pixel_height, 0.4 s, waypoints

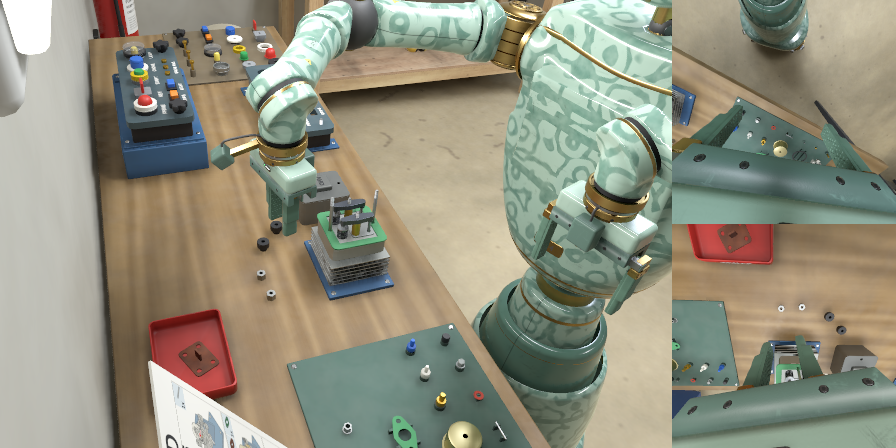R -45 574 681, 0 100 2, -56 -1 83, 32. L 359 542 554, -1 100 0, 60 1 -80, 110. Base. Camera 740, 4 65 76, 100 -6 0

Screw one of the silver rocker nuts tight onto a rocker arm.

R271277048499477501500 L575275198 B500500500
